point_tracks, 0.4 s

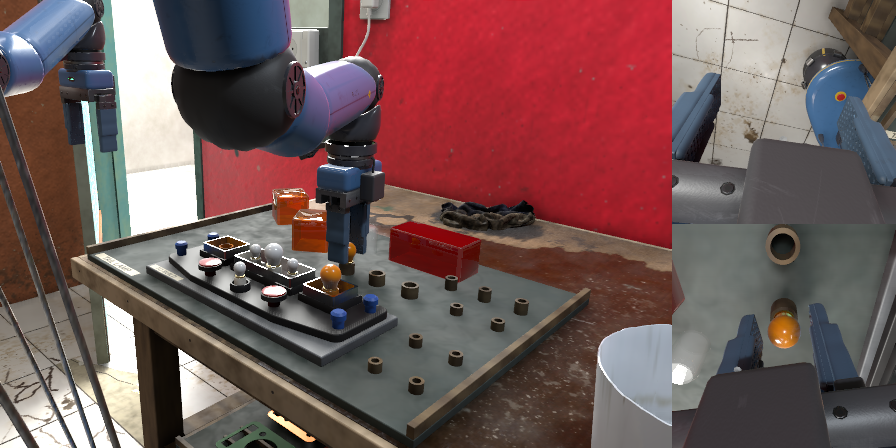R 16 35 799, -3 95 30, -54 24 -81, 39. L -433 -147 1005, -3 95 30, 79 21 -58, 94. Base. Camera 320, 3 -95 -30
0: (349.5, 164.0, 0.763)
1: (357.4, 242.3, 0.823)
2: (335.2, 253.7, 0.775)
10: (83.9, 70.1, 0.969)
11: (109.0, 144.2, 0.972)
12: (74.3, 136.4, 1.038)
base: (0.000, 0.000, 0.000)

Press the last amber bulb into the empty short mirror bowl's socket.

0: (349.5, 163.6, 0.763)
1: (350.3, 245.6, 0.807)
2: (342.8, 249.5, 0.791)
10: (83.8, 70.1, 0.969)
11: (108.9, 144.2, 0.972)
12: (74.2, 136.4, 1.038)
